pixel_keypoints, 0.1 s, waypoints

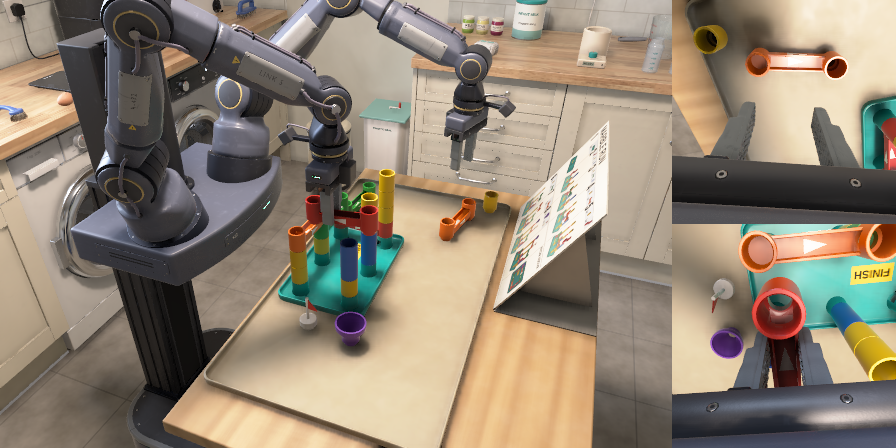R -8 -19 1044, 3 84 54, 40 -51 77, 23. L 291 -147 1280, 1 84 55, -65 43 -63, 49. Base. Camera 761, -2 -84 -55

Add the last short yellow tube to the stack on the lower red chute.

R474401499473490508479482491 L647347538633425536647410535 B500500500
